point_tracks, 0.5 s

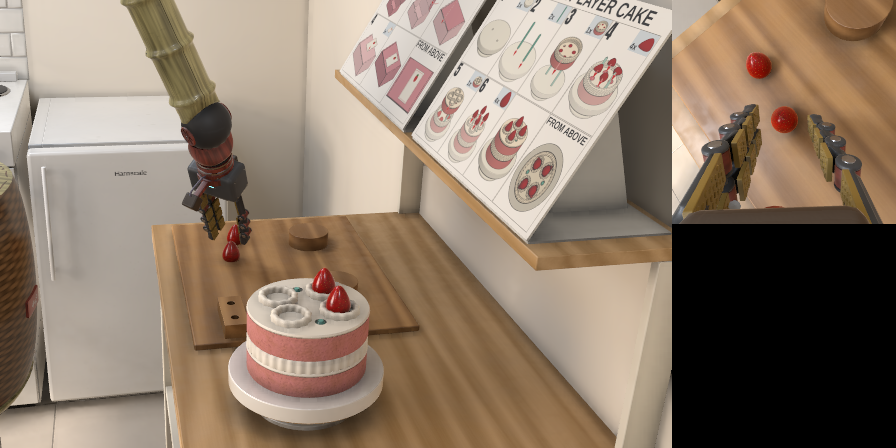R -200 11 1645, 4 63 78, 91 30 -29, 48. Base. Camera 1611, 4 -92 -38
0: (219.5, 186.5, 1.552)
1: (213.1, 223.3, 1.655)
2: (244.6, 234.0, 1.635)
base: (0.000, 0.000, 0.000)

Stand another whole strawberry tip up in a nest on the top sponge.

0: (223.1, 201.7, 1.582)
1: (216.5, 236.6, 1.685)
2: (247.6, 247.1, 1.666)
